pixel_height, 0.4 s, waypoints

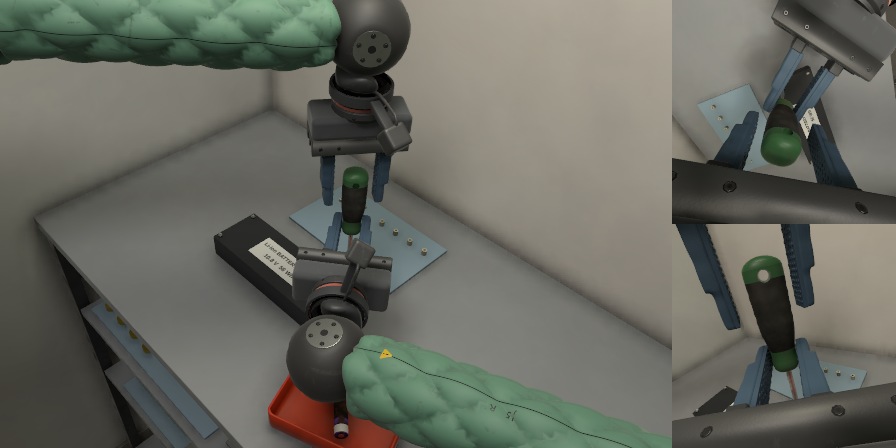R 38 511 568, 13 0 99, 99 0 -13, 25. L 37 459 572, -1 100 1, -99 -1 -16, 52. Base. Camera 698, 2 67 74, 100 -4 0

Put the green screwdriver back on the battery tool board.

R350220183488495496475 L327137300 B500500500
